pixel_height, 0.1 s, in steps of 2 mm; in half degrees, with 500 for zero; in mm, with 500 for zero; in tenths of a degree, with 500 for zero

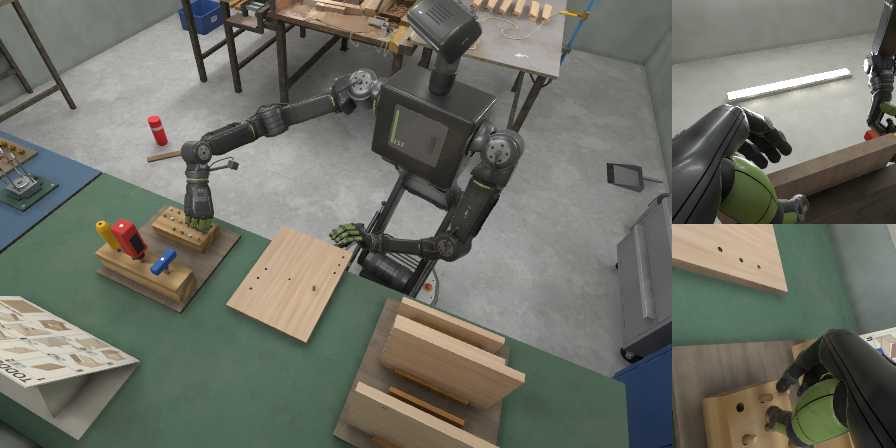R -350 891 706, -25 96 -10, 36 0 -93, 7, tips 15 31 124, 15 62 125, 6 44 74, -10 40 66, -21 39 59. L 46 984 739, -87 -4 -50, 1 100 -9, 42, tips 15 -18 124, 20 -76 125, 4 -76 125, -12 -76 122, -27 -78 109. Base. Camera 1778, 4 77 64, 100 -6 0

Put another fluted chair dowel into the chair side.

R203228437500500500501t500500500i500499500m500500500r500500500l500500500 L332240397500500500499t500500500i500500500m500500500r500499500l500500500 B500500500
